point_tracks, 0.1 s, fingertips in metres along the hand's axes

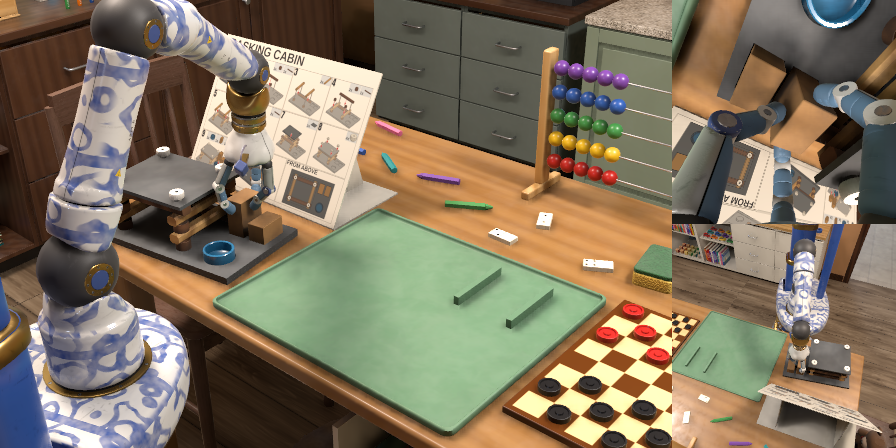R -154 -40 1665, -2 86 52, -83 -31 47, 39, tips 0 -7 146, 34 18 146, -34 17 146. Base. Camera 840, -4 -87 -48
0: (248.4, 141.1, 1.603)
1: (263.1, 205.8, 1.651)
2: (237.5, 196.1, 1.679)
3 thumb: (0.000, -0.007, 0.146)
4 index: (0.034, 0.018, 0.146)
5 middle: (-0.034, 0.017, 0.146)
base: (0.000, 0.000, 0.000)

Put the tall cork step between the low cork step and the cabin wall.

0: (248.5, 142.2, 1.604)
1: (260.0, 205.6, 1.656)
2: (240.8, 198.3, 1.677)
3 thumb: (0.000, -0.004, 0.144)
4 index: (0.027, 0.015, 0.144)
5 middle: (-0.026, 0.015, 0.144)
